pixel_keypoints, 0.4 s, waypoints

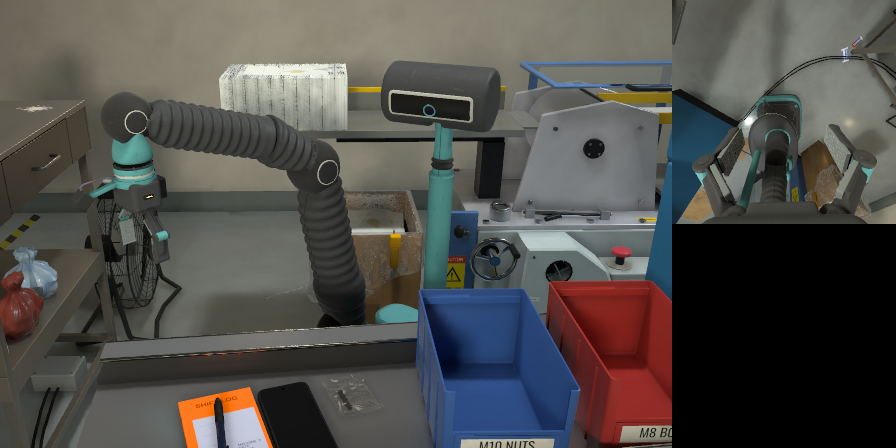R -326 48 1137, 0 92 39, -71 -27 65, 96. Camera 576, 0 -92 -39

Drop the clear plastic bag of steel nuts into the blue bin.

R361473422391586443344571408
